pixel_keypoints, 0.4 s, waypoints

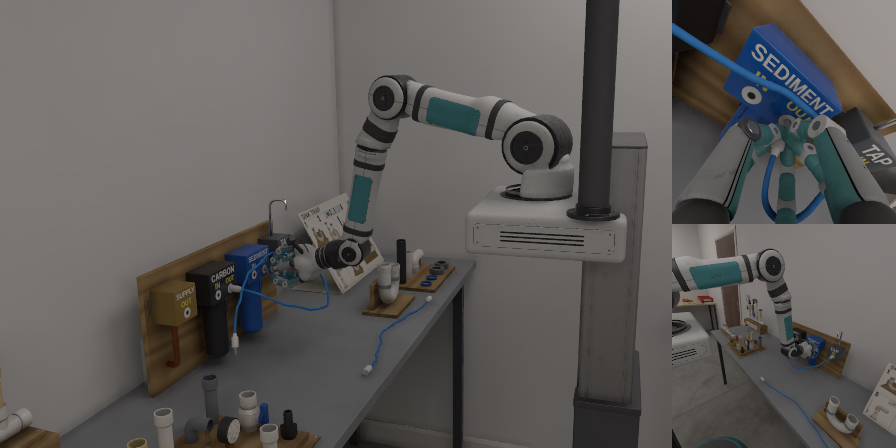R -168 125 1837, -86 23 46, 47 1 88, 6, tips 0 -11 145, 9 -4 140, 5 7 144, -4 13 143, -19 -8 146. Base. Camera 711, -4 -98 -22

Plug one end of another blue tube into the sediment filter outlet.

R474560503434565503438565499t500512493i493503496m489485488r505484491l519508489 B500500500
